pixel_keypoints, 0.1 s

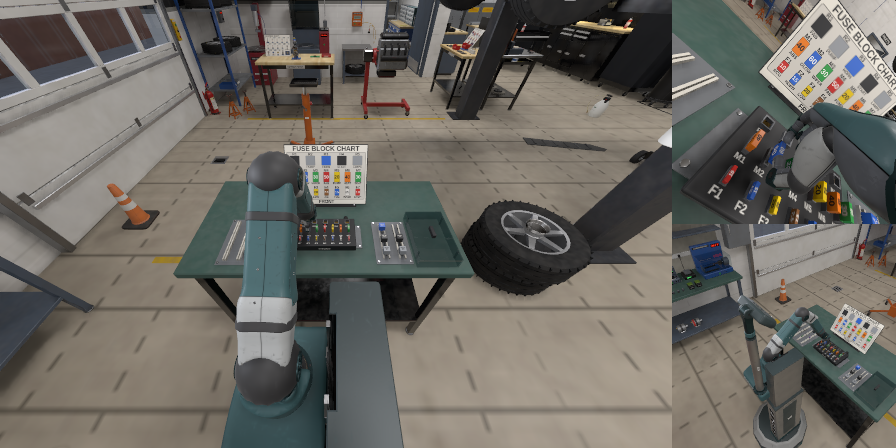R -121 9 1006, 0 69 73, 2 -73 69, 14, tips 17 27 107, 18 66 109, 7 45 62. Base. Head -90 47. Camera 817, 0 -69 -73

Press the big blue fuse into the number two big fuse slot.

R470473501472505506473499496t501521490i504477487m500499502 B500500500
